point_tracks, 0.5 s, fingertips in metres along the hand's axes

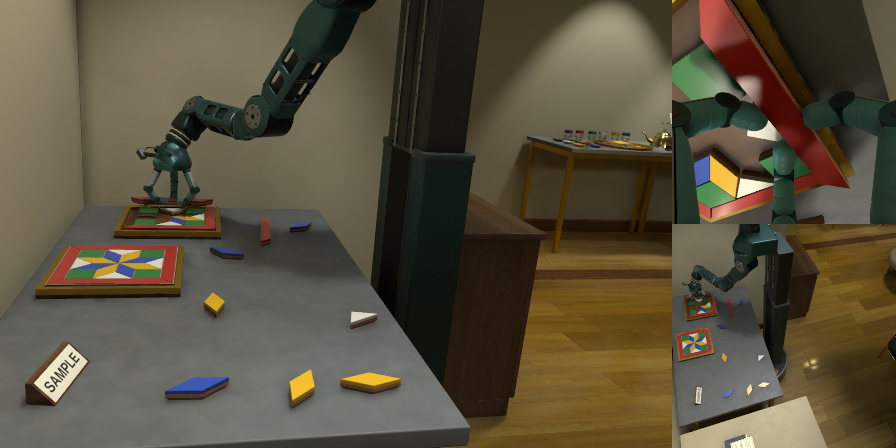R -414 -49 1530, -7 96 27, 75 -12 65, 29, tips 0 -23 134, 21 12 135, -18 11 134. Base. Camera 419, 7 -96 -27
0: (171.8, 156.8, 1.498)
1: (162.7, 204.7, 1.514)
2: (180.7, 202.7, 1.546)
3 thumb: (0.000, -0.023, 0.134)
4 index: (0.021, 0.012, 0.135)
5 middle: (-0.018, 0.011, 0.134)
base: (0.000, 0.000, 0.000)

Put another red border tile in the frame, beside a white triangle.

0: (171.7, 159.8, 1.498)
1: (165.3, 207.4, 1.519)
2: (178.0, 205.9, 1.542)
3 thumb: (0.000, -0.021, 0.133)
4 index: (0.014, 0.008, 0.131)
5 middle: (-0.014, 0.008, 0.132)
